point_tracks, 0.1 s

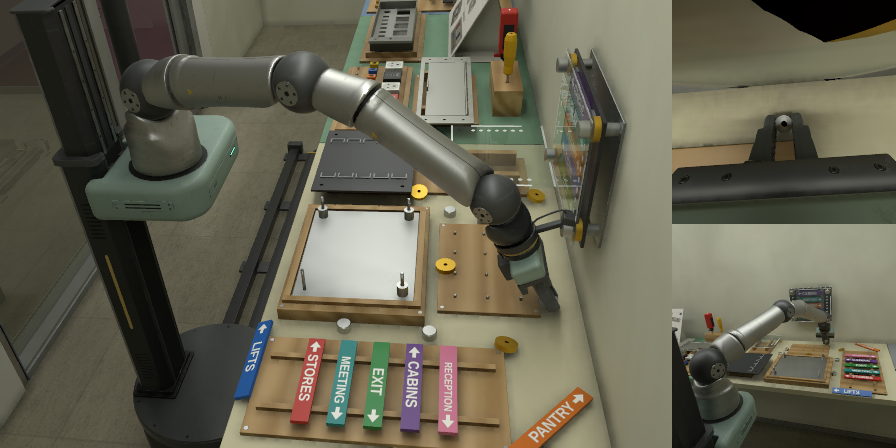R 358 125 1101, 53 73 44, -14 59 -80, 17. Base. Camera 786, -7 -81 -59
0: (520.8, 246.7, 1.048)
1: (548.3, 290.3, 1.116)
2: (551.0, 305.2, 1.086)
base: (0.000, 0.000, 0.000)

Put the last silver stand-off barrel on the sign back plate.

0: (516.8, 238.6, 1.039)
1: (545.5, 286.4, 1.100)
2: (546.9, 294.4, 1.084)
